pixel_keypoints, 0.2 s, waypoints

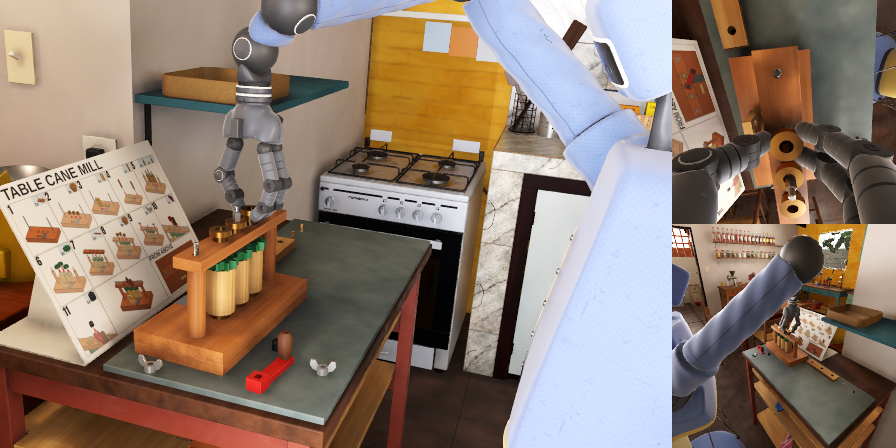R -148 -30 1190, -6 97 23, 86 16 -48, 23, tips 0 -23 176, 15 21 177, -15 24 178. Base. Camera 573, 6 -95 -32

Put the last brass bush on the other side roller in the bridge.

R416371500407473497420476503t500523491i500484495m500479492 B500500500
